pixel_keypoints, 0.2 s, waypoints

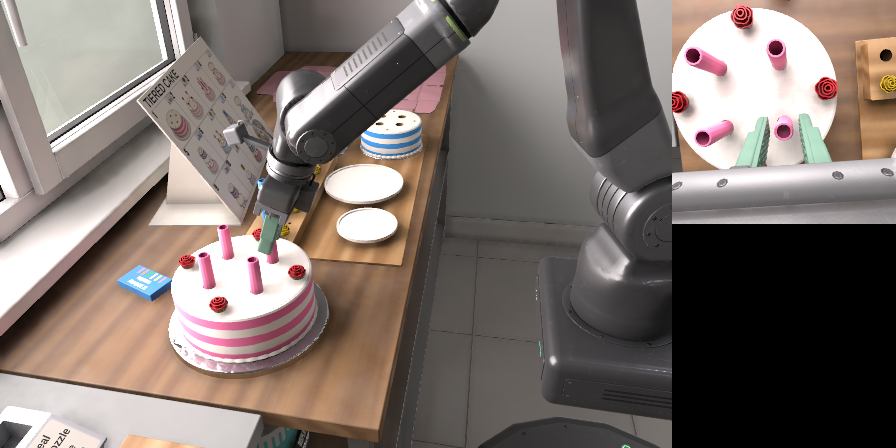R -99 21 874, -28 77 58, 23 -53 81, 30. Base. Camera 612, -6 -84 -53

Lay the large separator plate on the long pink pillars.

R451414494427527495438499495 B500500500
